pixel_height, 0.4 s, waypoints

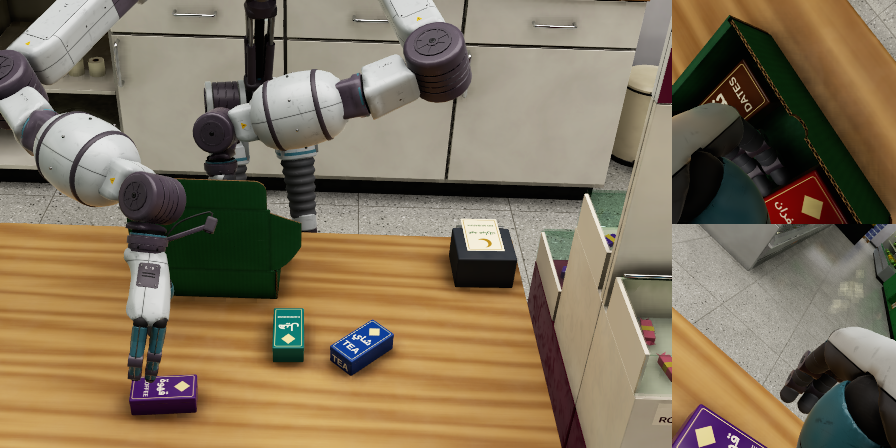R -284 1026 1088, -15 99 -1, 5 0 -100, 85, tips 22 5 154, 30 110 155, 6 111 155. L -148 1087 1457, 67 70 -27, 75 -63 22, 68, tips 21 -13 153, 29 -102 155, 6 -102 155. Base. Camera 1152, 1 58 82, 100 -2 0

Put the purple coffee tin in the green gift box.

R148351120500500500496t500503500i500497500m500497500 L249244069500501502501t500501500i500499500m500499500 B500500500
